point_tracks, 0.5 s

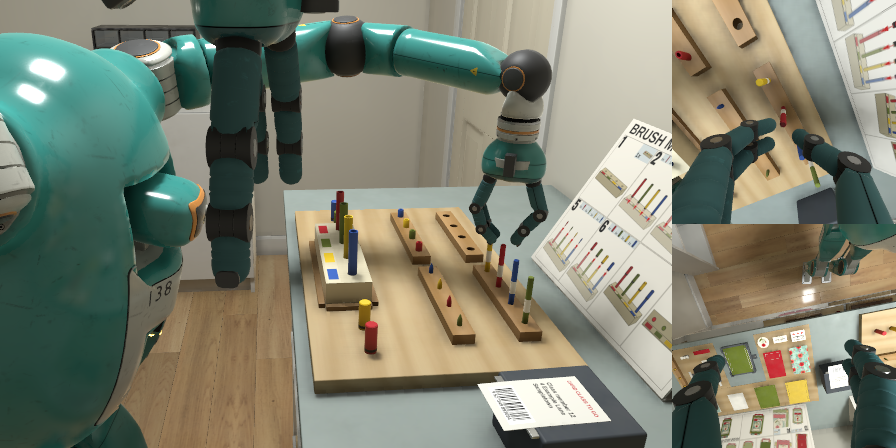R -45 -14 356, -1 93 38, 4 -38 93, 126, tips 0 -75 146, 12 74 147, -12 74 147. L 256 15 947, -1 93 37, 91 17 -38, 17, tips 0 18 145, 12 -17 147, -12 -17 146. Base. Camera 493, 1 -93 -37
0: (246.1, -29.7, 0.311)
1: (229.8, 251.1, 0.288)
2: (272.8, 161.2, 0.424)
3: (0.000, -0.075, 0.146)
4: (0.012, 0.074, 0.147)
5: (-0.012, 0.074, 0.147)
10: (513.5, 156.0, 0.902)
11: (516.7, 234.9, 0.939)
12: (491.7, 230.6, 0.954)
13: (0.000, 0.018, 0.145)
14: (0.012, -0.017, 0.147)
15: (-0.012, -0.017, 0.146)
base: (0.000, 0.000, 0.000)

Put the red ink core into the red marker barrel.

0: (246.5, -29.6, 0.311)
1: (230.2, 251.0, 0.289)
2: (273.0, 161.2, 0.424)
10: (511.9, 169.3, 0.910)
11: (513.4, 246.7, 0.948)
12: (492.1, 243.0, 0.961)
13: (0.000, 0.015, 0.145)
14: (0.012, -0.013, 0.146)
15: (-0.012, -0.015, 0.146)
